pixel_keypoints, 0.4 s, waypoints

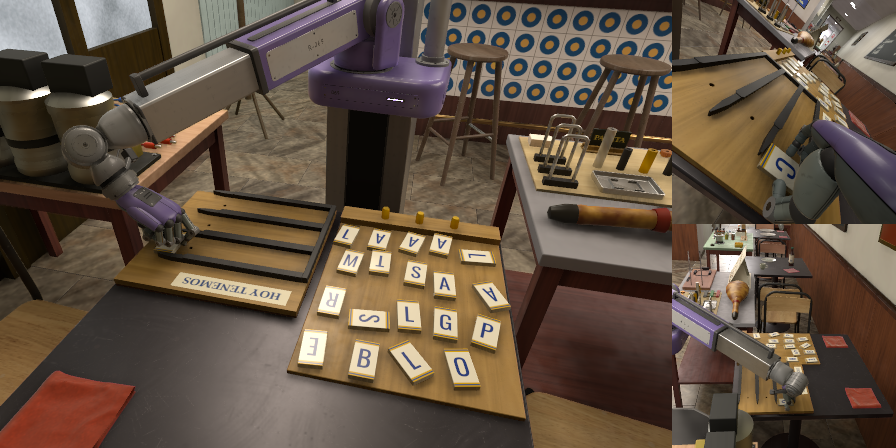R -321 41 851, -2 82 57, 98 13 -15, 15, tips 17 23 105, 17 74 106, 7 33 76, -8 29 69, -17 31 61. Base. Camera 545, 3 -82 -57

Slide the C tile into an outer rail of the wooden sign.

R325451496339531494357531488t500497501i500503500m500500501r501500500l501500501 B500500500
